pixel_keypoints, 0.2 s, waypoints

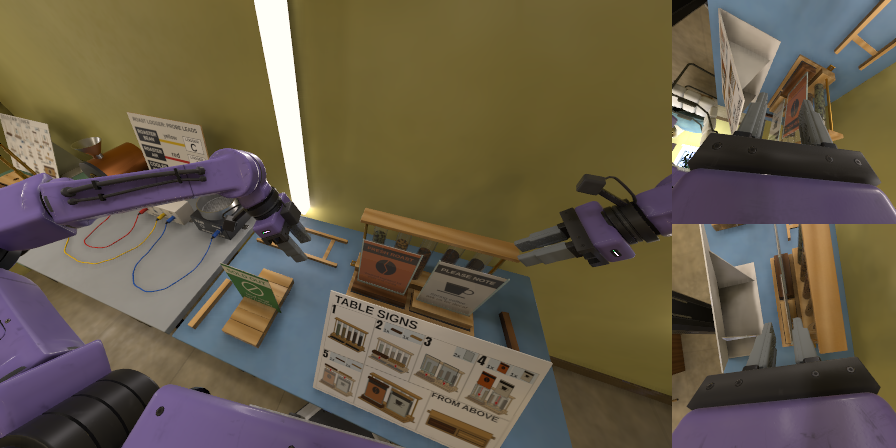R 379 56 446, -52 42 74, 33 -70 64, 26. L -79 52 512, 43 67 61, 7 -70 71, 45. Base. Camera 1475, 0 -68 -73

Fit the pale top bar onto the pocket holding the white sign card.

R774503501691554500686527500 L393492493436525496432558492 B500500500
